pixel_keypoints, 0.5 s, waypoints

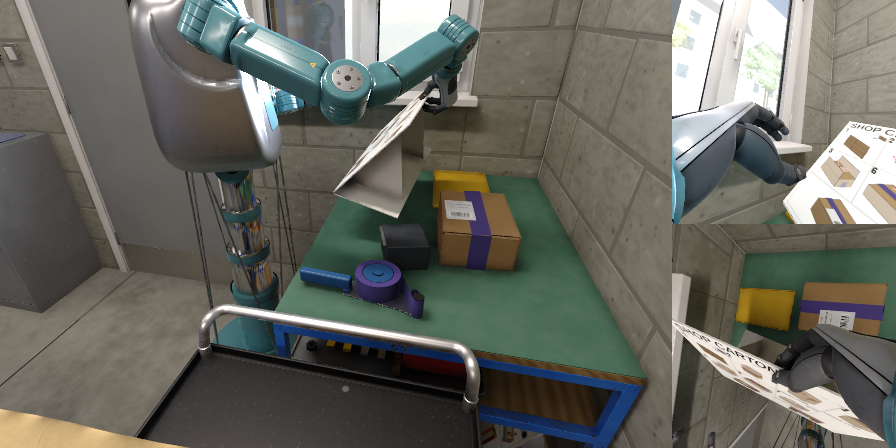R 238 -334 984, -44 -6 90, 58 74 33, 0, tips 15 40 124, 23 52 124, 4 54 126. L 57 -426 1209, 94 34 1, -32 90 -31, 55, tips 15 -12 125, 21 -82 126, 4 -82 125. Base. Camera 1409, -3 -87 -49

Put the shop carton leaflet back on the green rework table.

R614267600582300588587307585t506536479i497481490m501483490 L482287500512321499520290501t500500500m500501500 B500500500
